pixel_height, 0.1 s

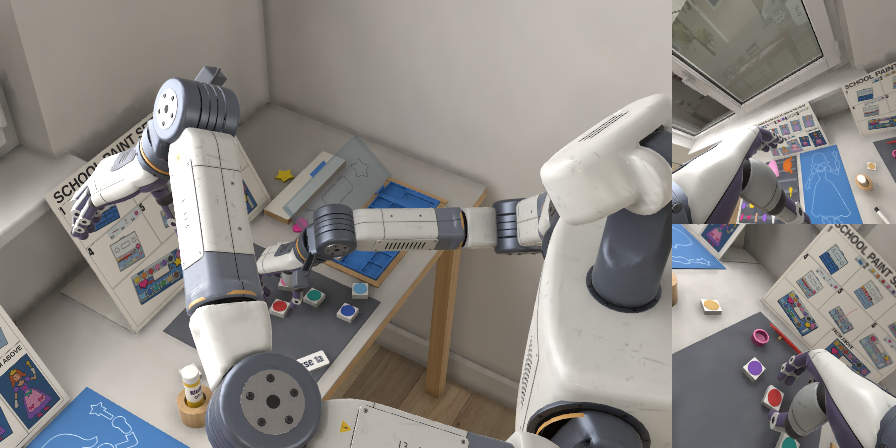R -116 1275 1136, 0 100 0, -93 0 38, 42, tips 15 18 124, 24 75 126, 6 75 125, -10 40 66, -21 39 60. L -252 792 827, 0 100 0, 98 0 -21, 96, tips 15 12 123, 21 -106 124, 4 -106 125, -13 -107 122, -28 -104 102. Base. Camera 1310, -1 69 72, 100 1 0

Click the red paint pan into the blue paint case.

R279302021500500500499t500500500i500500500m500500500r500500500l500500500 L136223518 B500500500
